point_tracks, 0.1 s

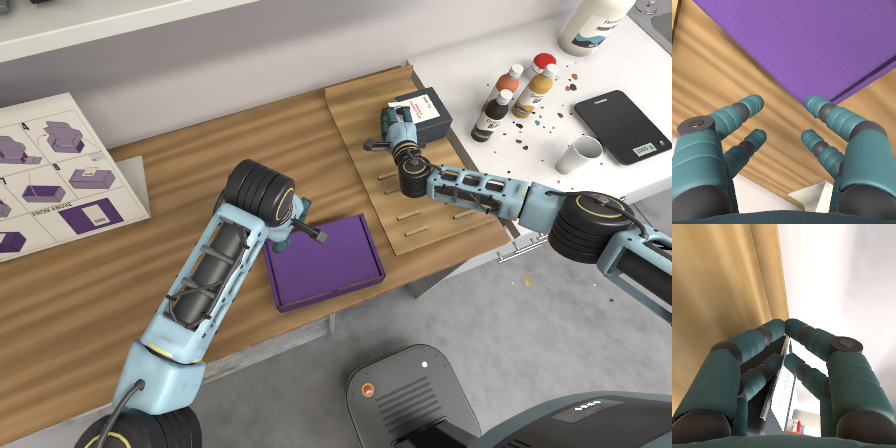R 139 -271 815, -12 -79 61, 5 -62 -79, 0, tips 18 -5 131, 19 7 131, -19 7 131, -19 -7 130. L -96 1 625, -1 18 98, -50 85 -16, 35, tips 19 25 131, 19 -25 131, -19 -25 131, -19 25 131. Base. Camera 1638, 1 -39 -92
0: (402.3, 145.1, 0.742)
1: (389.9, 117.8, 0.823)
2: (391.4, 110.8, 0.807)
3: (0.018, -0.005, 0.131)
4: (0.019, 0.007, 0.131)
5: (-0.019, 0.007, 0.131)
6: (-0.019, -0.007, 0.130)
10: (274.0, 209.5, 0.507)
11: (277.3, 235.5, 0.621)
12: (292.3, 211.4, 0.630)
13: (0.019, 0.025, 0.131)
14: (0.019, -0.025, 0.131)
15: (-0.019, -0.025, 0.131)
16: (-0.019, 0.025, 0.131)
base: (0.000, 0.000, 0.000)

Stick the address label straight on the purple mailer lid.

0: (406.3, 141.7, 0.731)
1: (392.4, 112.4, 0.807)
2: (394.9, 105.3, 0.791)
3: (0.018, -0.001, 0.129)
4: (0.019, -0.001, 0.129)
5: (-0.019, 0.001, 0.128)
6: (-0.019, -0.003, 0.128)
10: (274.3, 209.6, 0.507)
11: (277.5, 235.7, 0.621)
12: (292.6, 211.3, 0.629)
13: (0.019, 0.026, 0.132)
14: (0.019, -0.026, 0.131)
